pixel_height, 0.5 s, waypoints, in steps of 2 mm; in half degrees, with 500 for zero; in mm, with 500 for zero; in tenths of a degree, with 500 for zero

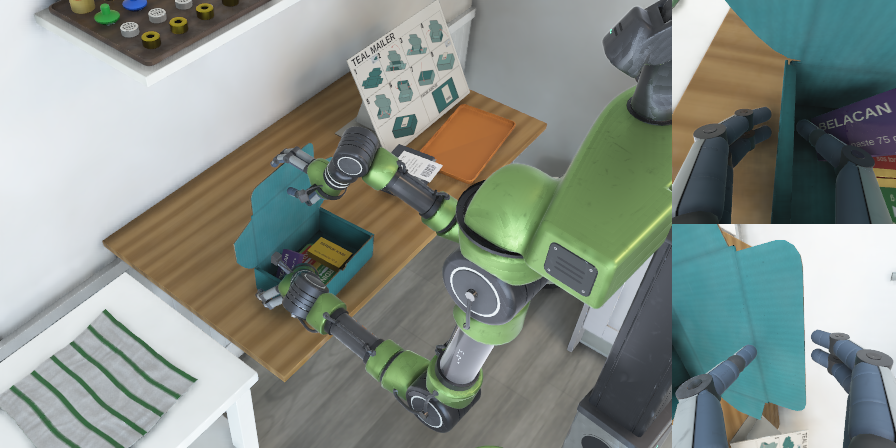R -106 1062 1198, -75 39 54, -32 -92 23, 60, tips 0 -39 145, 12 38 147, -12 38 146. L -147 1314 1090, -57 71 41, 58 0 81, 27, tips 0 23 145, 12 -22 147, -12 -21 147. Base. Camera 2221, 0 71 70, 100 0 0

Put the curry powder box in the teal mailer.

R279179568512500515500t500499500i500500500m500500500 L271289453500500500481t500490500i500509500m500511500 B500500500
